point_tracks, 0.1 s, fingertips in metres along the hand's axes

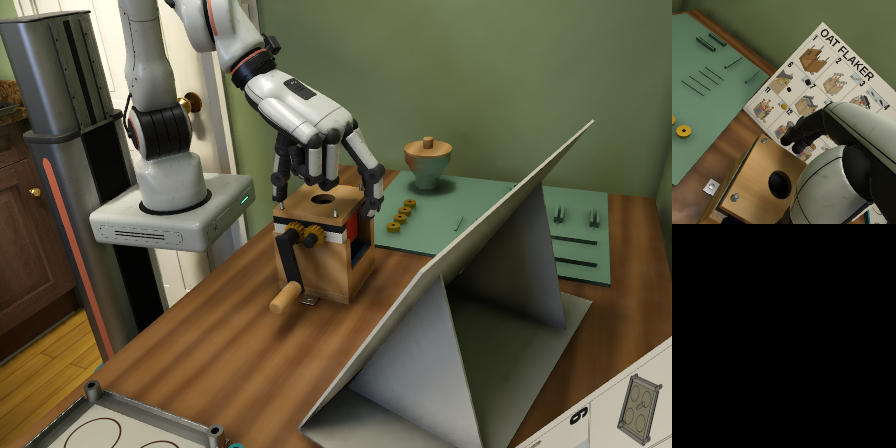R -18 -40 770, 6 88 46, 91 15 -39, 130, tips 21 -9 176, 34 142 178, 9 142 178, -14 58 89, -31 56 80. Base. Camera 463, -6 -89 -46
0: (317.0, 117.8, 0.714)
1: (279.6, 190.0, 0.799)
2: (369.5, 202.6, 0.740)
3 thumb: (0.021, -0.009, 0.176)
4 index: (0.034, 0.142, 0.178)
5 middle: (0.009, 0.142, 0.178)
6 ring: (-0.014, 0.058, 0.089)
7 little: (-0.031, 0.056, 0.080)
base: (0.000, 0.000, 0.000)

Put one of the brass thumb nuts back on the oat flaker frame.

0: (315.9, 102.9, 0.706)
1: (278.3, 177.5, 0.791)
2: (368.9, 189.1, 0.732)
6 ring: (-0.014, 0.057, 0.093)
7 little: (-0.030, 0.056, 0.083)
